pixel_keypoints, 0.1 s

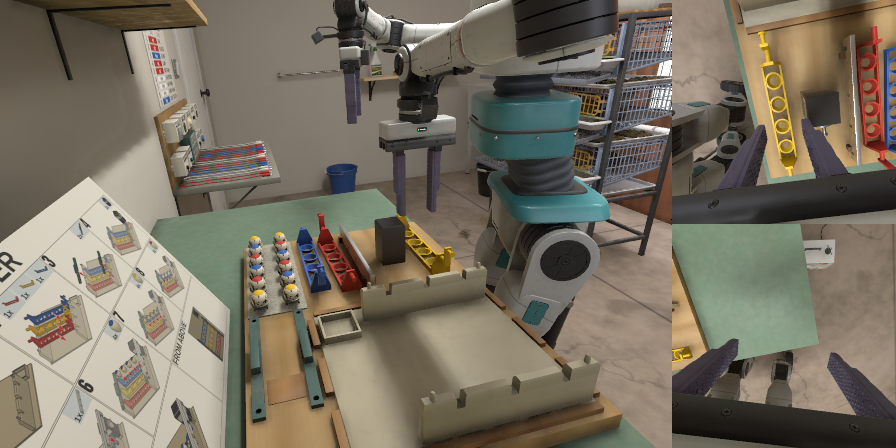R 50 -293 1056, 7 92 39, 13 -40 91, 128. L 155 -34 763, 7 92 39, -98 14 -14, 50. Base. Camera 396, -7 -92 -39

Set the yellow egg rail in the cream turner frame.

R515265500 L583402512565495510600487512 B500500500
